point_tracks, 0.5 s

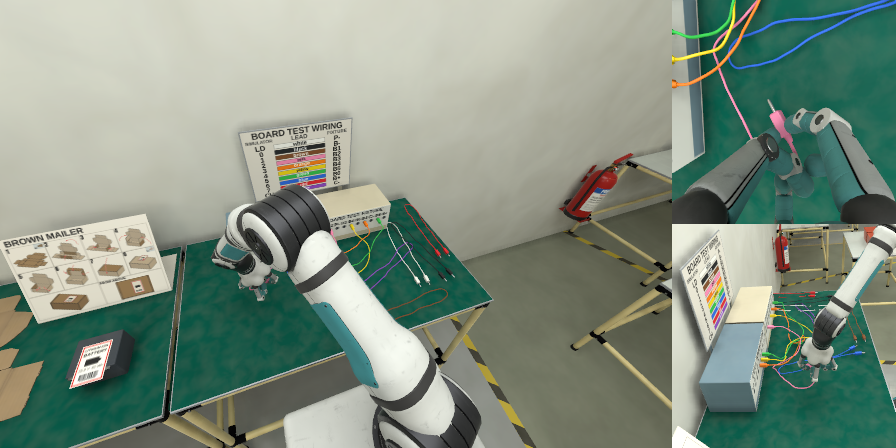R -238 195 930, 20 47 86, -50 80 -32, 39, tips 0 28 100, 11 -1 144, 16 22 109, -16 22 108, -11 -2 144. Base. Camera 1731, 0 -73 -68
0: (250.6, 267.8, 0.827)
1: (271.7, 271.6, 0.940)
2: (261.9, 286.3, 0.921)
3: (0.000, 0.028, 0.100)
4: (0.011, -0.001, 0.144)
5: (0.016, 0.022, 0.109)
6: (-0.016, 0.022, 0.108)
7: (-0.011, -0.002, 0.144)
base: (0.000, 0.000, 0.000)

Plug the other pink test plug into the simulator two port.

0: (260.3, 256.3, 0.876)
1: (263.6, 255.6, 0.997)
2: (266.1, 271.2, 0.979)
3: (0.000, 0.029, 0.100)
4: (0.000, 0.000, 0.137)
7: (0.000, 0.000, 0.137)
